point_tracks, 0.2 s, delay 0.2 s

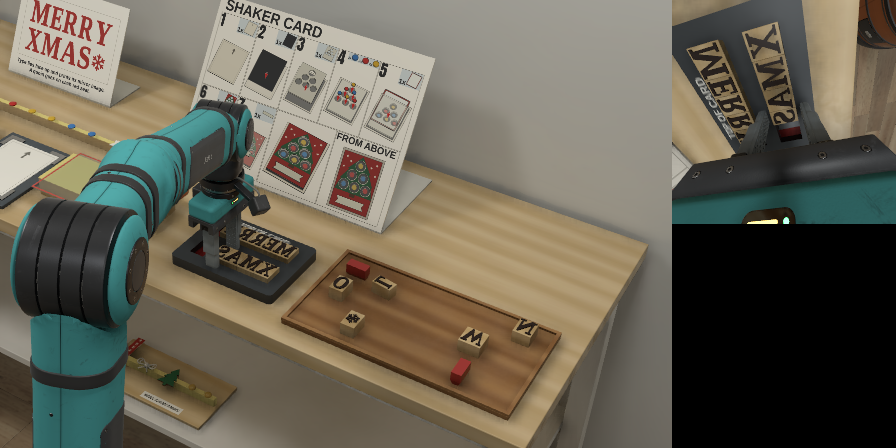R -179 42 1769, -4 80 60, -51 50 -70, 45. Camera 1923, 4 -80 -59
0: (220.6, 187.3, 1.698)
1: (233.6, 239.3, 1.792)
2: (209.8, 260.4, 1.746)

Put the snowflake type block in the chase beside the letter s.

0: (221.7, 176.7, 1.683)
1: (234.7, 229.7, 1.777)
2: (210.8, 250.6, 1.732)
